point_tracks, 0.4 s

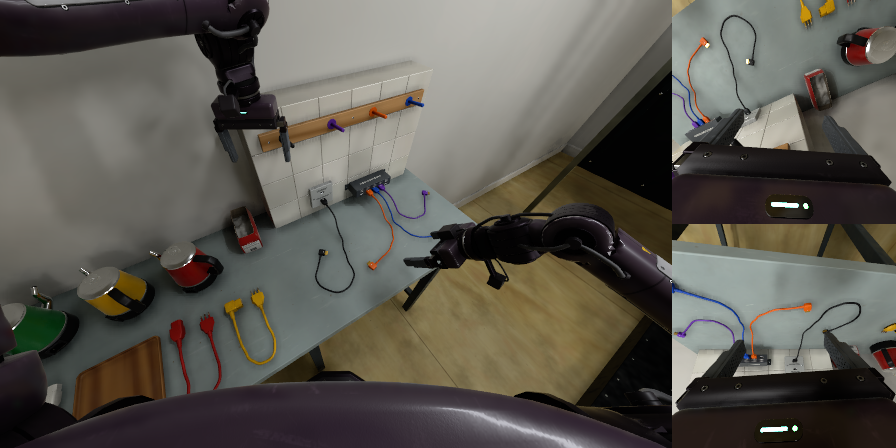R 223 61 573, -41 16 90, -74 52 -43, 110. L -171 -155 507, 0 63 78, -100 1 -1, 110. Camera 634, 0 -63 -78
0: (466.1, 243.2, 0.466)
1: (436.1, 233.2, 0.601)
2: (407.1, 262.1, 0.545)
10: (242.5, 98.2, 0.414)
11: (230.7, 154.6, 0.507)
12: (288.2, 154.4, 0.507)

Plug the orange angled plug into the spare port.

0: (444.8, 256.6, 0.496)
1: (415.1, 246.5, 0.622)
2: (395.4, 266.5, 0.583)
10: (242.4, 98.2, 0.414)
11: (230.7, 154.7, 0.507)
12: (288.2, 154.4, 0.508)
